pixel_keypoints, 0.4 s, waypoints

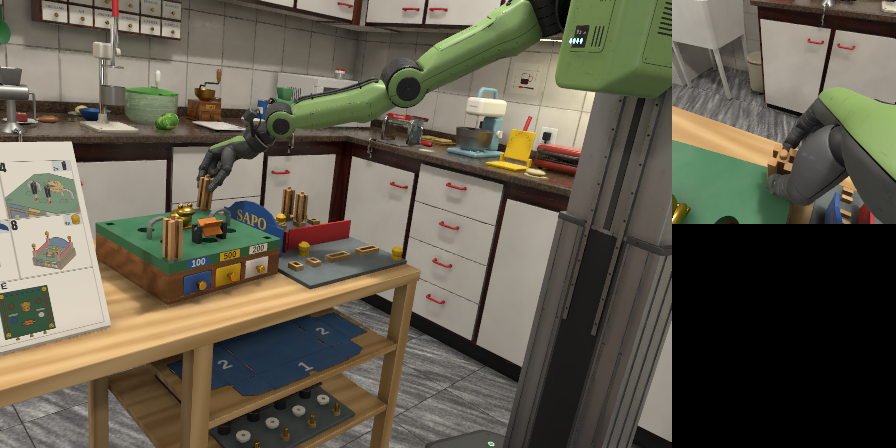R -292 -89 1198, -42 90 -16, -76 -25 60, 11, tips 16 30 124, 15 68 125, 7 45 63, -10 43 56. Base. Camera 1225, 12 -95 -28

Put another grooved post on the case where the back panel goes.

R395369498377440496366434500t500492501i500503500m499499510r500497508 B500500500
